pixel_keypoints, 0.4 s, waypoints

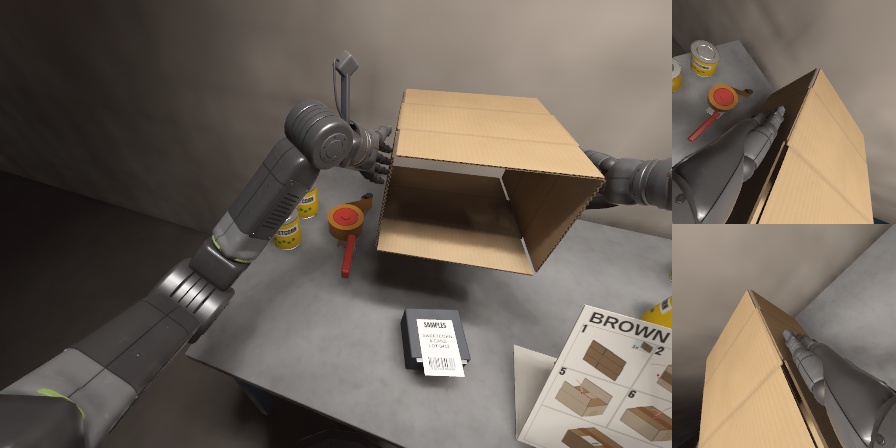R 331 -95 509, -84 -19 50, 52 -3 86, 29, tips 56 104 74, 27 144 97, 4 153 102, -18 145 97, -39 121 88. L 148 -125 539, 97 11 21, 20 14 -97, 30, tips 56 -104 74, 27 -144 96, 4 -153 102, -18 -144 98, -40 -123 85. Base. Head 5 47. Camera 705, 0 -68 -73

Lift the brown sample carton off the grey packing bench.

R785426505692412512691416488t500500500i499497502m500494506r500499500l499501497 L519378500588393508580396482i500500500m501507508r501502503l500500500 B500506497
